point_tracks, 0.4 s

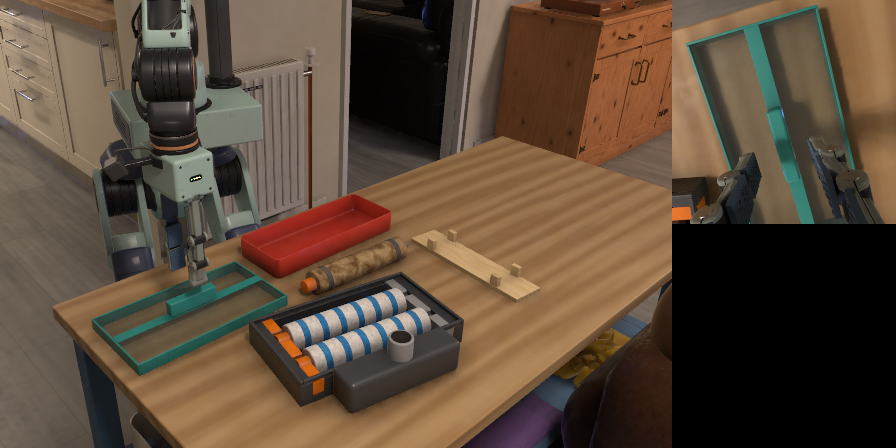R -220 58 995, -2 89 46, -67 -35 65, 46. Base. Camera 611, 2 -89 -46
0: (178.2, 187.8, 0.940)
1: (197.7, 271.2, 0.974)
2: (173.9, 253.6, 1.017)
base: (0.000, 0.000, 0.000)

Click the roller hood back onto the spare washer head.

0: (180.5, 202.7, 0.951)
1: (199.7, 284.7, 0.985)
2: (176.1, 266.7, 1.028)
